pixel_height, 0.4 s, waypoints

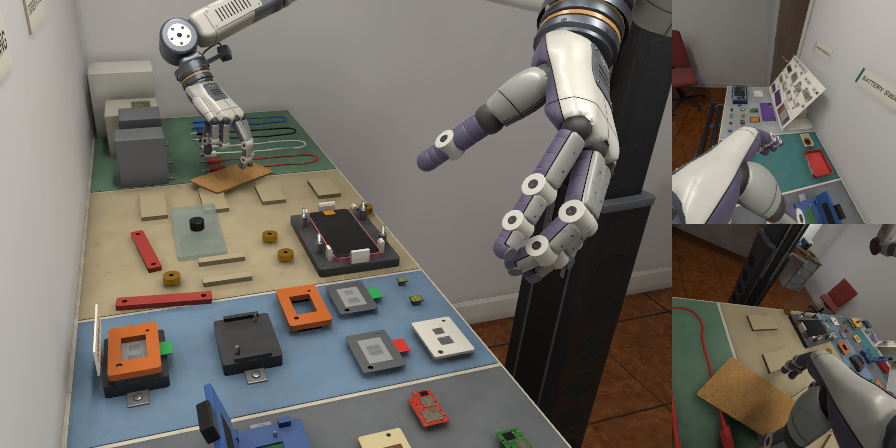R -200 420 1095, -4 100 -3, 82 2 -58, 84, tips 15 -3 124, 24 97 126, 7 96 125, -10 40 66, -21 40 59. L 97 174 382, -70 70 -14, -33 -13 94, 96, tips 15 12 123, 21 -106 124, 4 -106 125, -13 -107 122, -28 -104 102. Base. Camera 480, 1 46 89, 100 -3 0

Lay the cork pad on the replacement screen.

R227175017502501502501t500499501i500500500m500500500r500500500l500500500 L468197306 B500500500
